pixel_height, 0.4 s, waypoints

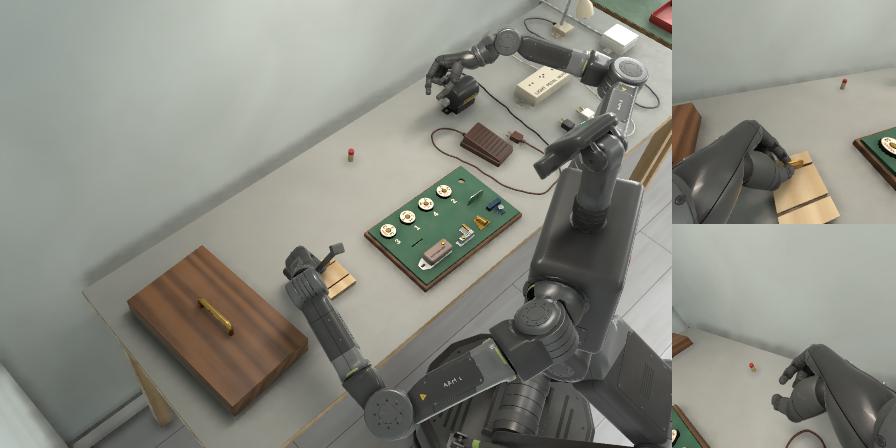R 298 1224 1374, -41 71 -57, -81 0 59, 7, tips 15 31 124, 15 63 125, 6 43 74, -10 40 66, -22 39 60. L 3 1363 913, 43 82 37, 65 0 -76, 0, tips 15 -40 124, 16 -53 125, 6 -44 73, -10 -40 65, -21 -39 59. Base. Camera 1406, 2 80 61, 100 -3 0

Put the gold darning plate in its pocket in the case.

R434092182500500500499t500500500i500500500m500500499r500500500l500500500 L319261058500499500500t501491497i501507498m500500496r500500496l501500496 B500500500
